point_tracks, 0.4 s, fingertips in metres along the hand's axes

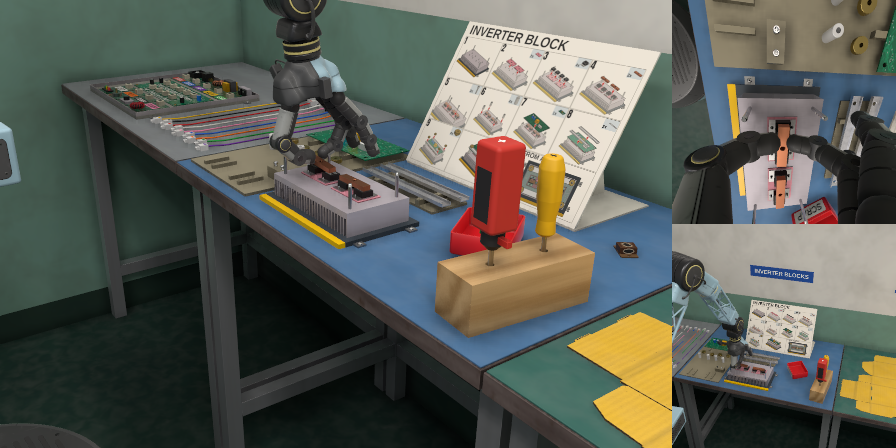R -32 -113 1240, 12 88 46, 83 -34 44, 6, tips 0 -17 158, 30 96 176, 0 13 160, -30 95 176. Base. Camera 457, 0 -92 -40
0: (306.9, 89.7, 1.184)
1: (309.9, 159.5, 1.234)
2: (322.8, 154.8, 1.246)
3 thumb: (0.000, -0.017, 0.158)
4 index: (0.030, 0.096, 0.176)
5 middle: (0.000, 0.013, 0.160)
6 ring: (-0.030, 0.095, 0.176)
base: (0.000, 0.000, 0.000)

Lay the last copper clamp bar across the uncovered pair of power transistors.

0: (308.4, 90.1, 1.193)
1: (312.6, 160.7, 1.235)
2: (322.4, 157.7, 1.244)
3 thumb: (0.000, -0.011, 0.155)
5 middle: (0.000, 0.004, 0.155)
